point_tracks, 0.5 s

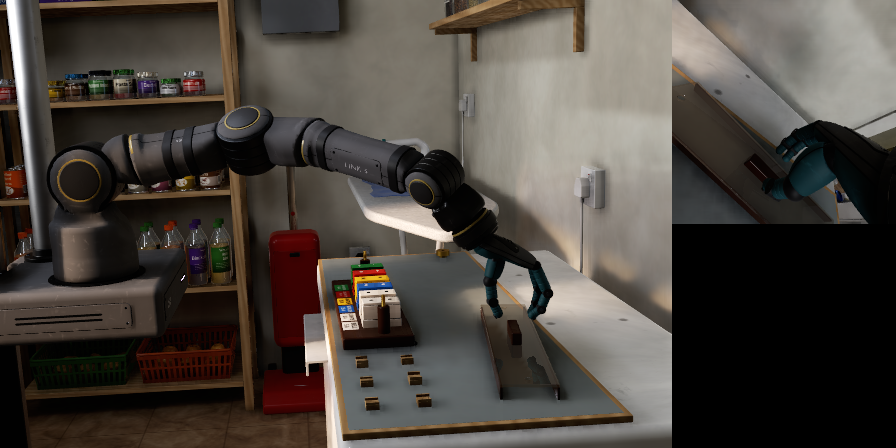R 248 119 1094, 5 98 19, 99 -3 -12, 33, tips 13 17 104, 20 63 106, 5 62 105. Base. Camera 399, -4 -98 -18
0: (513.5, 223.9, 1.072)
1: (494.4, 309.0, 1.098)
2: (533.7, 308.5, 1.091)
3: (0.013, 0.017, 0.104)
4: (0.020, 0.063, 0.106)
5: (0.005, 0.062, 0.105)
base: (0.000, 0.000, 0.000)

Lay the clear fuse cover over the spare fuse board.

0: (513.4, 242.5, 1.076)
1: (498.1, 326.9, 1.101)
2: (529.7, 326.6, 1.096)
3: (0.013, 0.019, 0.104)
4: (0.020, 0.059, 0.105)
5: (0.005, 0.060, 0.105)
